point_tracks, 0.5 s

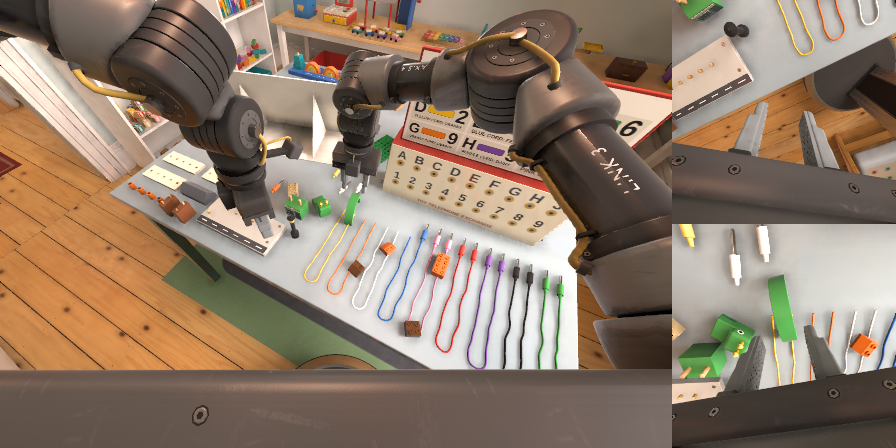R 50 -104 691, 0 57 82, 95 25 -18, 43. L -136 -3 478, 0 57 82, 38 76 -53, 36. Base. Head 0 55. Camera 623, 0 -57 -82
0: (356.4, 149.6, 0.593)
1: (342.3, 182.5, 0.697)
2: (364.7, 187.8, 0.685)
10: (244.4, 175.6, 0.380)
11: (266.8, 233.0, 0.464)
12: (259.9, 210.8, 0.493)
base: (0.000, 0.000, 0.000)
head: (-0.001, 0.960)

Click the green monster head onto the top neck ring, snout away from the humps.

0: (354.7, 167.2, 0.637)
1: (341.8, 195.7, 0.741)
2: (362.8, 200.8, 0.730)
10: (244.3, 175.6, 0.380)
11: (266.7, 233.0, 0.464)
12: (259.8, 210.8, 0.493)
head: (-0.002, 0.960)
